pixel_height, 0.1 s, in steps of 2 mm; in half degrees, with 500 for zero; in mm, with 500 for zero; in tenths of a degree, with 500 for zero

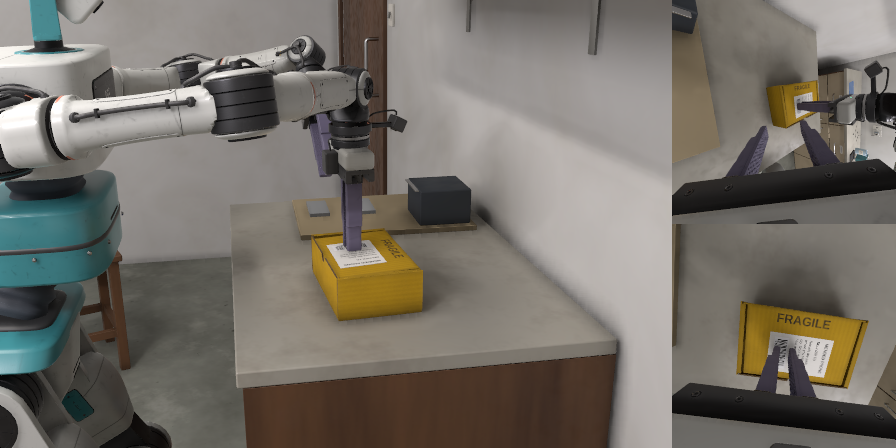R 19 415 1197, 0 100 0, 21 0 -98, 16. L -23 318 1385, 15 71 -69, 15 -71 -69, 60. Base. Camera 1337, -1 31 95, 100 2 0

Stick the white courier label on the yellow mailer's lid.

R351242459500500500500 L327160509500500500500 B500500500
